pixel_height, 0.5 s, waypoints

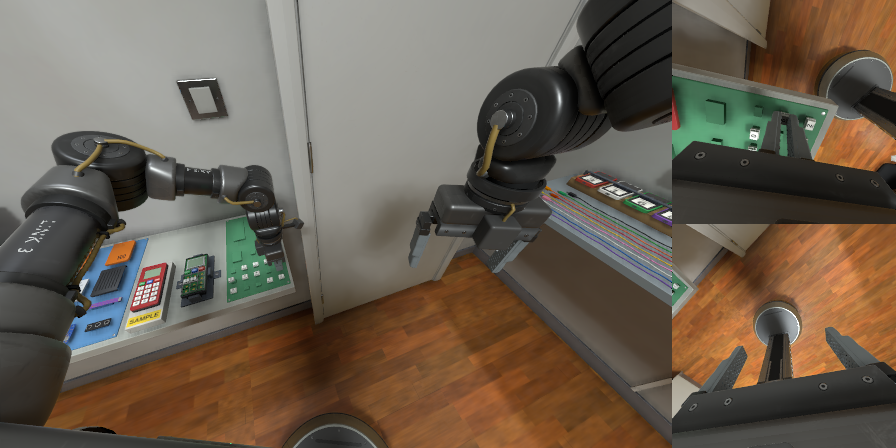R 180 274 208, 0 100 0, 100 0 -7, 110. L -178 570 417, 0 100 0, 34 0 -94, 10. Camera 594, 0 69 72, 100 0 0

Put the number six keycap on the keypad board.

R453259320 L224266059500500500496
